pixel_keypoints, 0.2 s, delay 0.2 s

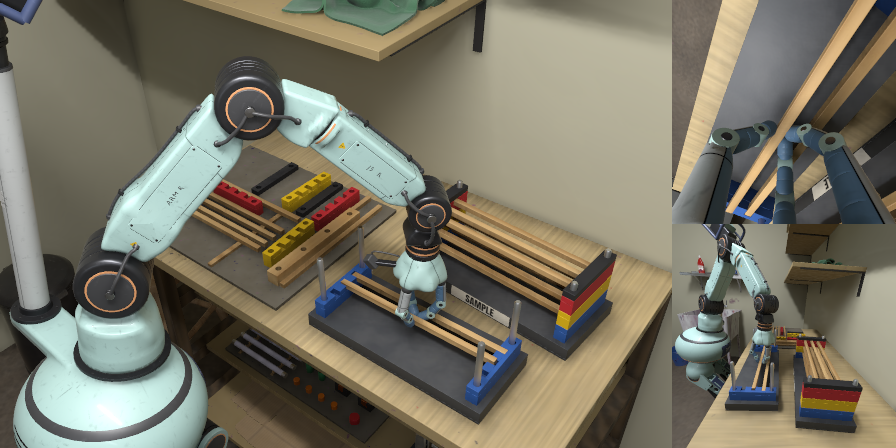R 150 171 1334, -1 82 58, 65 -44 63, 9, tips 0 -18 147, 7 6 145, -8 6 145. Base. Camera 1033, -4 -79 -61

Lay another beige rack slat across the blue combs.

R581562503575642504581633500t500505498i498497498m502497499 B500500500
